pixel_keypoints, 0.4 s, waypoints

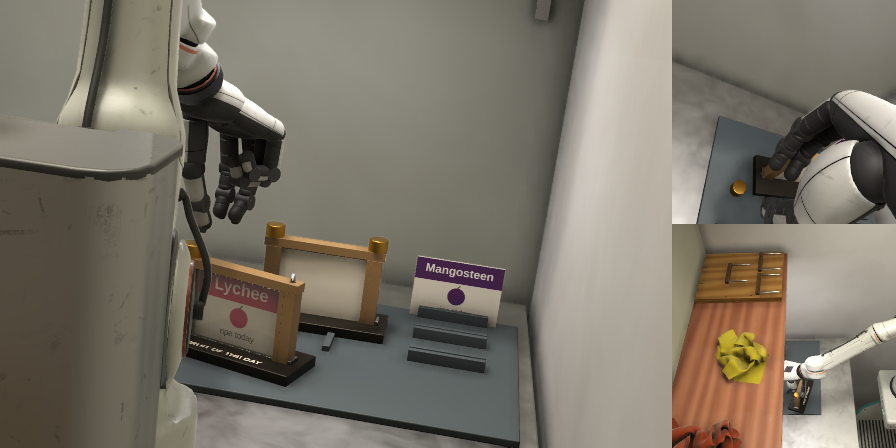R -154 -17 1442, -7 94 33, 51 -25 82, 31, tips 21 40 177, 33 93 178, 8 92 178, -14 57 94, -30 56 84. Base. Camera 563, 12 -96 -27

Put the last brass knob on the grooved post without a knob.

R395386533382523535401505535t499500500i501500500m500500500r500500500l500500500 B500500500
